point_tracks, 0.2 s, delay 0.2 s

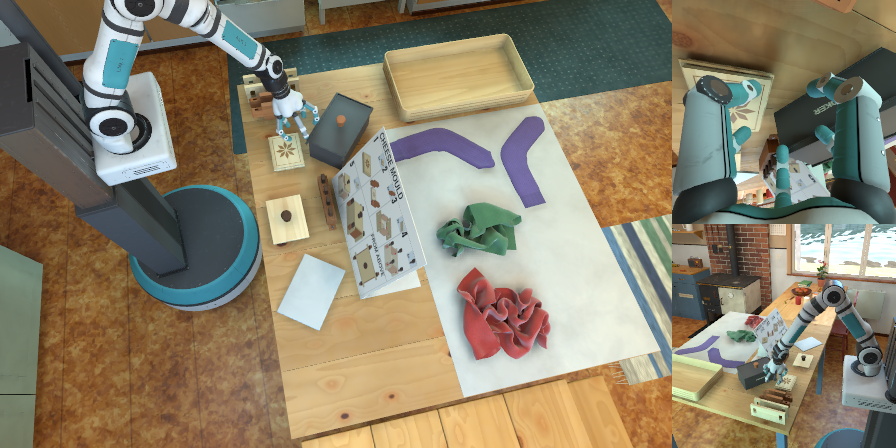R -121 -329 1400, 31 51 81, 84 25 -47, 88, tips 0 -54 147, 51 -16 146, 31 41 147, -32 40 146, -51 -17 147. Base. Camera 1252, 2 -38 -92
0: (284.8, 99.1, 1.303)
1: (286.5, 123.4, 1.425)
2: (312.2, 127.8, 1.374)
3: (0.000, -0.054, 0.147)
4: (0.051, -0.016, 0.146)
5: (0.031, 0.041, 0.147)
6: (-0.032, 0.040, 0.146)
7: (-0.051, -0.017, 0.147)
base: (0.000, 0.000, 0.000)

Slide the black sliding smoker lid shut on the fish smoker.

0: (290.1, 104.6, 1.296)
1: (290.8, 128.8, 1.419)
2: (319.4, 130.8, 1.369)
5: (0.032, 0.045, 0.147)
6: (-0.031, 0.046, 0.147)
7: (-0.052, -0.017, 0.147)
